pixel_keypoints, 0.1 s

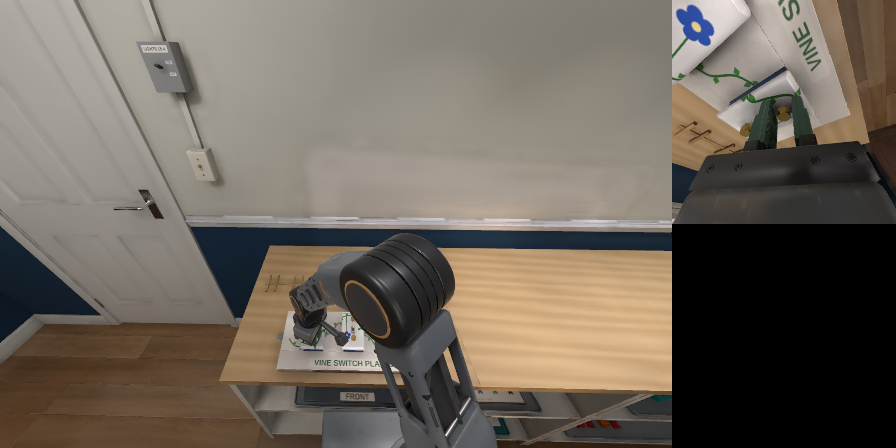R -68 328 658, 0 80 60, -40 55 -73, 21. Base. Camera 730, 0 -80 -60

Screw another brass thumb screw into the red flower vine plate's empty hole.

R473630501480653506472676496 B500500500
